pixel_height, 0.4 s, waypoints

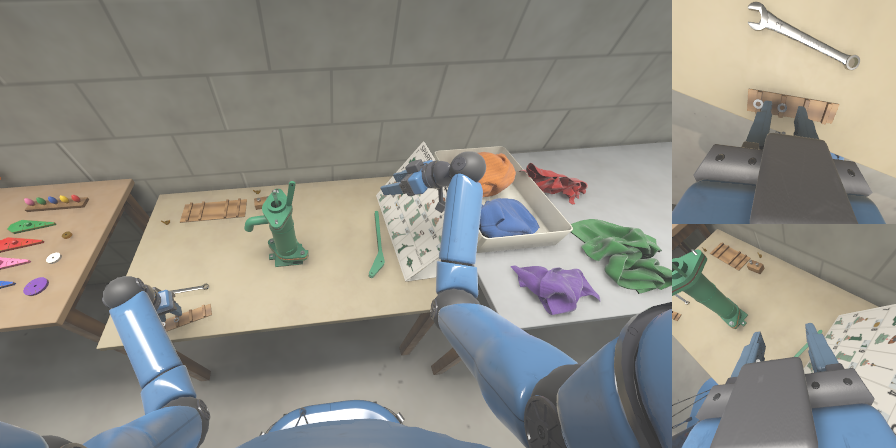R 165 545 595, -60 64 48, 62 0 78, 60. L -495 800 306, -6 99 16, 92 -1 38, 34. Base. Camera 856, 0 78 63, 100 0 0

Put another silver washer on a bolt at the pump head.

R391183311500500500499 L171314044500500501494 B500500500
